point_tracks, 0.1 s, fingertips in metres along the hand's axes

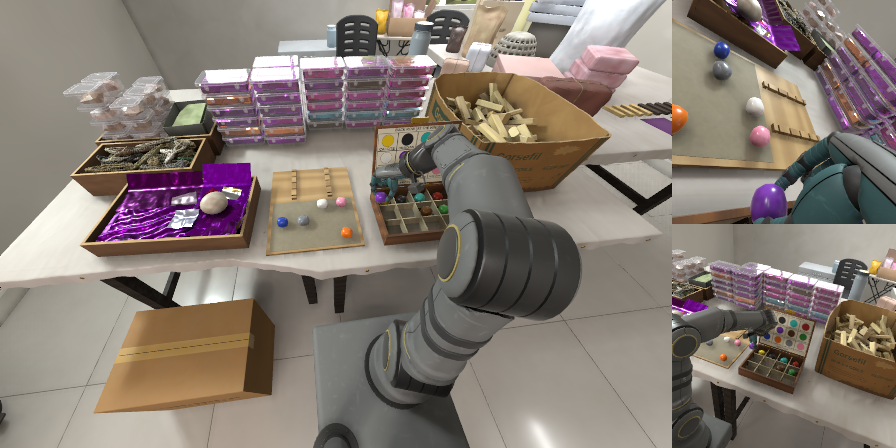R 127 -82 627, 0 62 78, -79 -48 38, 17, tips 12 18 105, 13 58 106, 6 38 53. Base. Camera 525, 0 -63 -78
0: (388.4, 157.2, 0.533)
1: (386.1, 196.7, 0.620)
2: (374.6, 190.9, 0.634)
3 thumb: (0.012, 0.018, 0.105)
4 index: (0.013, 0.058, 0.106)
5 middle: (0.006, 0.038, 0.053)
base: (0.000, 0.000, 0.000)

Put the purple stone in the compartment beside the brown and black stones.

0: (419.9, 160.5, 0.532)
1: (410.8, 198.4, 0.621)
2: (403.6, 195.0, 0.630)
3 thumb: (0.013, 0.027, 0.103)
4 index: (0.014, 0.048, 0.103)
